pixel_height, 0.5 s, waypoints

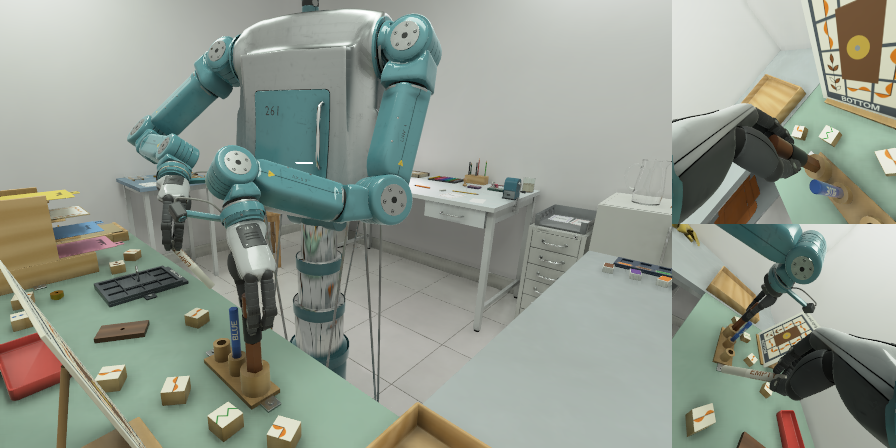R -298 238 668, 0 93 -36, 27 -35 -90, 8, tips 15 35 125, 21 57 126, 5 59 125. L -118 287 487, -1 100 -1, -55 0 84, 21, tips 15 -28 124, 24 -65 126, 6 -63 126. Base. Camera 417, 0 28 96, 100 -1 0

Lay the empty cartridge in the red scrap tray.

R175242179500500500492t502511497i499491496m500498499 L252318128500615499483t501482494i499509497m500506497 B500500500
